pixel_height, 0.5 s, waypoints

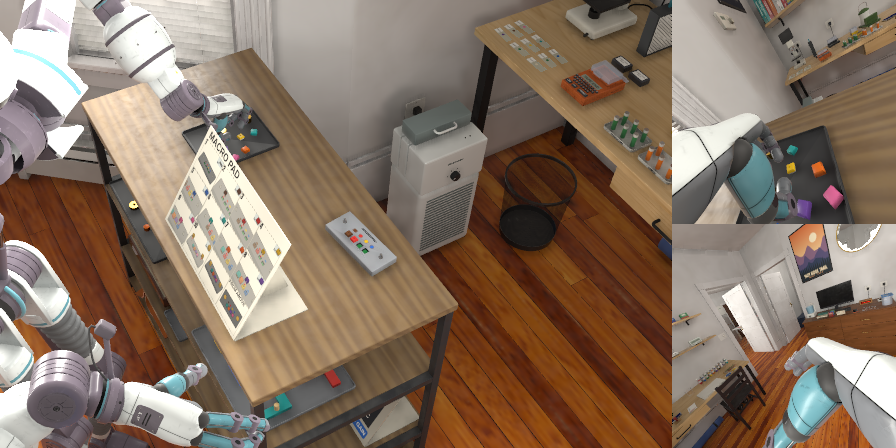R -138 1191 678, 60 58 55, 69 -4 -72, 119, tips 21 -14 152, 30 130 154, 6 130 155. L -243 1673 1787, 10 99 11, -63 15 -76, 15, tips 24 -33 133, 26 -83 135, 9 -54 92. Base. Camera 1702, 2 75 66, 100 -2 0

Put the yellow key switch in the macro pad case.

R225399511t500500500 L233132028500500500499t501500501i500500500m500500500 B500500500
